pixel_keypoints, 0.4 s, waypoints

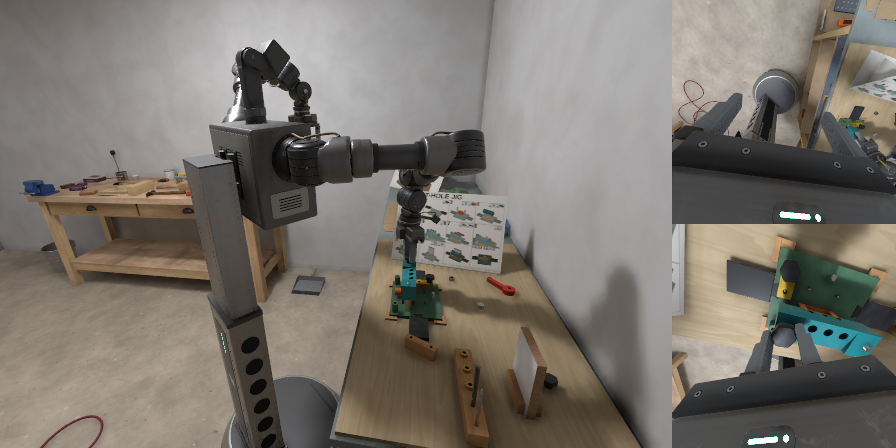R 253 111 1141, 5 93 37, 26 35 -90, 32. L -131 -335 1393, 6 93 38, 94 8 -33, 110. Base. Camera 691, -5 -93 -37

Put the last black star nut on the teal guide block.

R573499500573545486570549515 L466336500 B500500500
